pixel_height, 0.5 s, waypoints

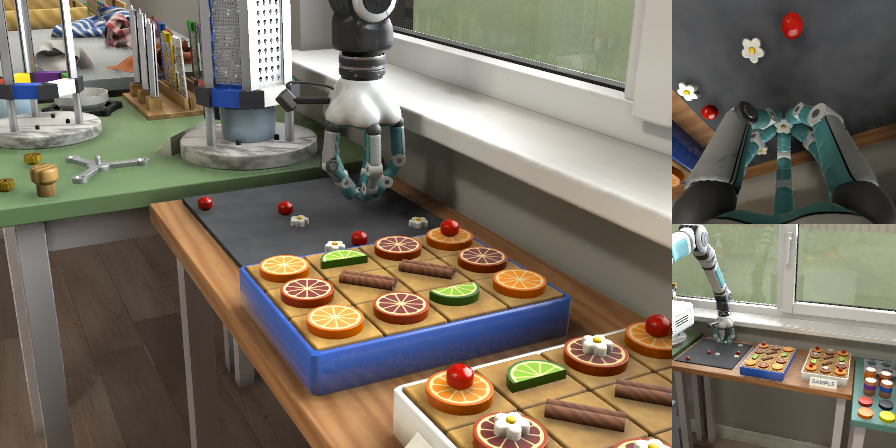R 31 350 1078, 0 100 0, 81 0 58, 19, tips 0 -18 146, 16 -6 146, 10 13 146, -10 14 146, -17 -5 146. Base. Camera 400, 0 35 94, 100 1 0

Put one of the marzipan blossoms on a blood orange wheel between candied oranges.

R428189096500462500485t500503498i495502497m496496497r504495497l505502497 B500500500
